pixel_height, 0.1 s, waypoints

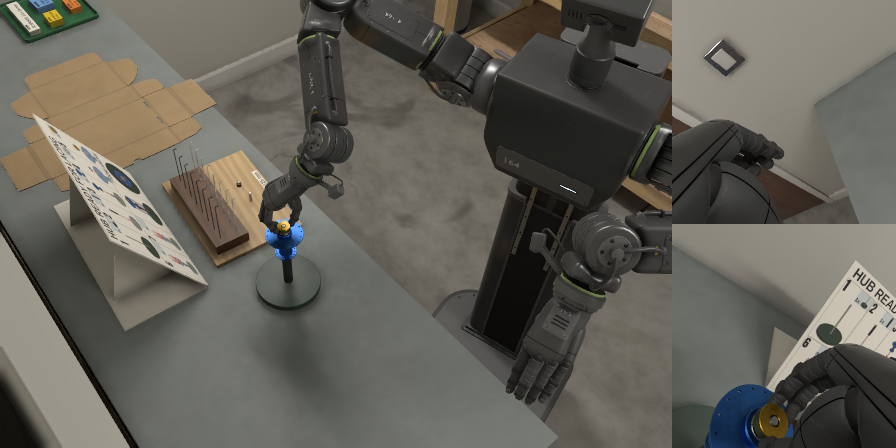R -98 959 822, 1 100 0, -96 1 -28, 18, tips 12 24 104, 20 56 105, 5 53 104, -8 34 50, -18 33 45. L 273 807 440, 0 100 0, 59 0 80, 81, tips 13 10 103, 18 -89 104, 3 -90 105, -11 -90 102, -24 -88 86. Base. Camera 1155, 0 76 65, 100 0 0

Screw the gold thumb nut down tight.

R282224195500539501484t503505499i499498499m500500500r500500501l500500500 L529362347500500500500 B500500500
